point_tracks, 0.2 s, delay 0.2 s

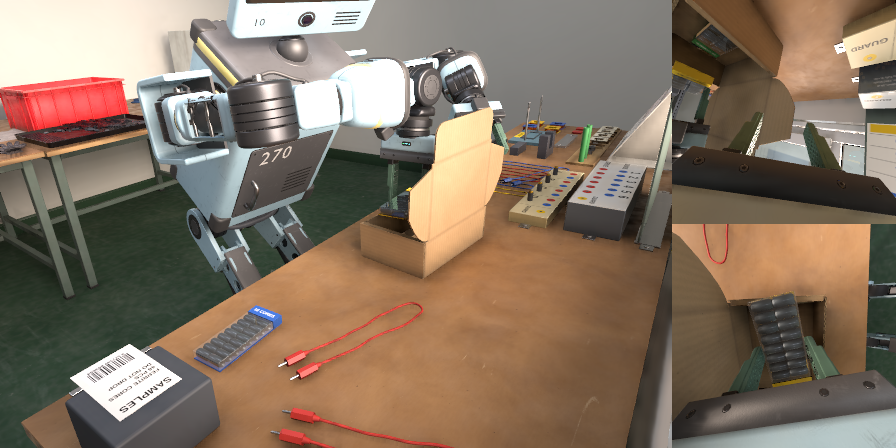R 141 -53 902, -3 95 30, -83 -19 52, 56. L 332 -163 996, 12 84 -52, 99 -9 8, 58. Base. Camera 445, -5 -91 -40
0: (411.6, 134.3, 0.866)
1: (424.8, 199.1, 0.882)
2: (389.6, 193.0, 0.922)
10: (472.2, 108.7, 1.058)
11: (504.8, 146.6, 0.999)
12: (470.3, 149.5, 0.993)
base: (0.000, 0.000, 0.000)

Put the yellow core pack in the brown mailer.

0: (430.3, 154.2, 0.909)
1: (439.3, 216.0, 0.924)
2: (409.7, 208.1, 0.970)
10: (472.3, 108.7, 1.059)
11: (504.8, 146.5, 0.999)
12: (470.4, 149.4, 0.993)
